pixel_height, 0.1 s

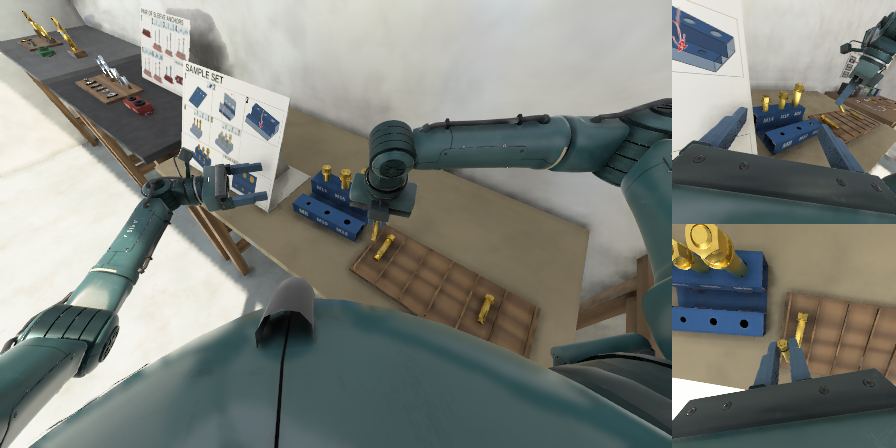R 90 404 332, 6 98 20, 96 0 -27, 14. L -185 393 445, 95 6 30, 30 0 -95, 98. Base. Head -9 52. Camera 523, 0 78 62, 100 0 0

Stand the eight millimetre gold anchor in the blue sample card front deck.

R361209123518491496495 L258180130 B500500500 E501500
